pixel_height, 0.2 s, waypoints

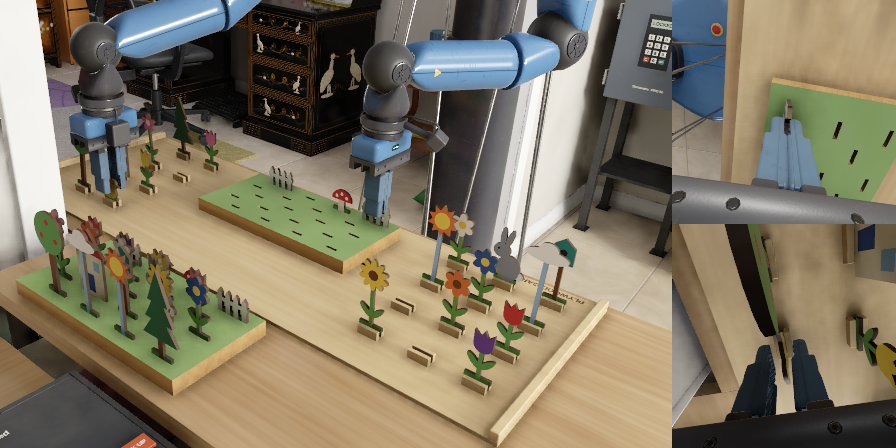R -351 469 1040, 0 100 0, 62 0 78, 19. L 89 459 973, 0 100 0, -62 0 -78, 3. Base. Camera 516, 2 45 89, 100 -5 0

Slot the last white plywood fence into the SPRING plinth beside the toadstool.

R109182047500500500481 L375208055500500500515 B500500500
